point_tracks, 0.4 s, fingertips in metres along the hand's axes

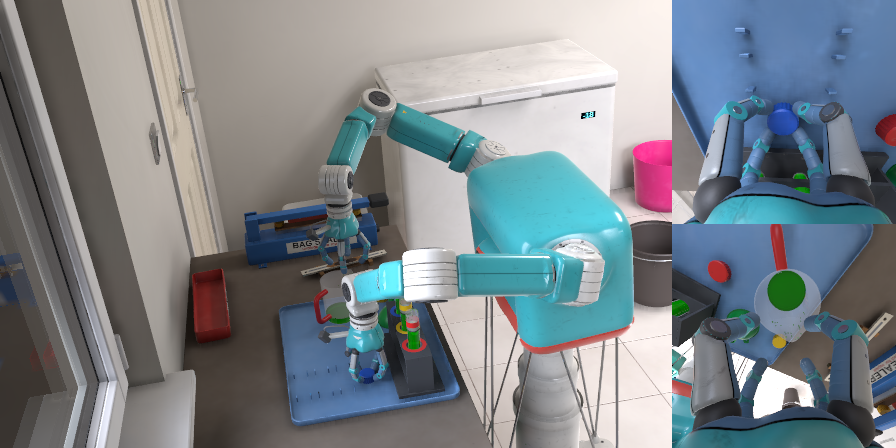R 24 87 1926, 11 88 46, 10 -47 88, 66, tips 0 -42 123, 37 0 122, 0 37 122, -37 0 122. L 69 326 1753, 7 90 43, -79 -21 57, 32, tips 0 22 124, 24 0 123, 0 -23 124, -23 0 123. Base. Camera 1134, -11 -88 -47
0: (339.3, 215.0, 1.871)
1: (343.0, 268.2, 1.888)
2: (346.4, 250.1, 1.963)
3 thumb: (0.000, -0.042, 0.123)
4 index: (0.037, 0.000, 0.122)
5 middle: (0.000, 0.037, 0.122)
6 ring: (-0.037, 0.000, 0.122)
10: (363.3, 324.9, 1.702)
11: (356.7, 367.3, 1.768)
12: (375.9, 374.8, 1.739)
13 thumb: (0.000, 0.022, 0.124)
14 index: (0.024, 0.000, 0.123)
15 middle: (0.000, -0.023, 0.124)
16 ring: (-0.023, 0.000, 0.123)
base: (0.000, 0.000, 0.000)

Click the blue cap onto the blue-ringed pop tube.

0: (339.2, 215.1, 1.870)
1: (342.9, 268.8, 1.886)
2: (346.4, 249.8, 1.965)
4 index: (0.042, 0.000, 0.123)
5 middle: (0.000, 0.042, 0.123)
6 ring: (-0.042, 0.000, 0.123)
10: (363.4, 324.8, 1.701)
11: (360.1, 368.5, 1.763)
12: (372.6, 373.3, 1.743)
13 thumb: (0.000, 0.008, 0.117)
14 index: (0.007, 0.000, 0.116)
15 middle: (0.000, -0.004, 0.114)
16 ring: (-0.005, 0.000, 0.115)
